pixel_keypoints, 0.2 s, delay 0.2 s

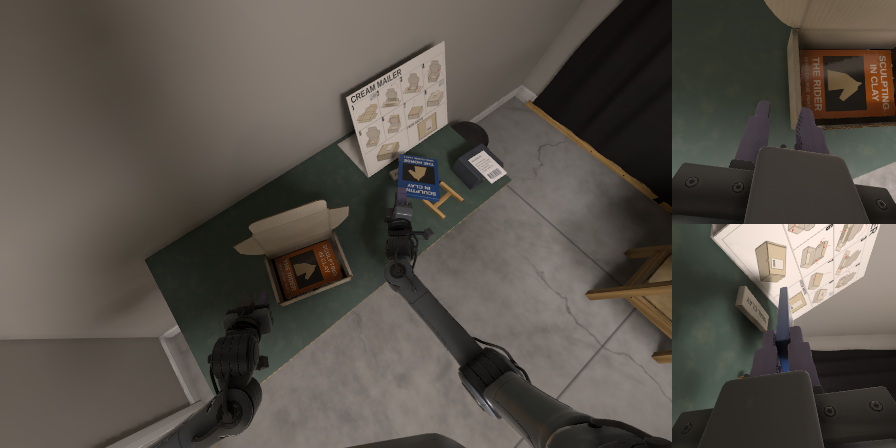R 207 -97 874, 15 -80 58, 4 -58 -81, 13. L -201 194 698, -9 -22 97, 99 -15 6, 28. Base. Head -8 68. Camera 885, 0 -37 -93

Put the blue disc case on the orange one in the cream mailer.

R582503459569462464570455476 L411652500 B500500500
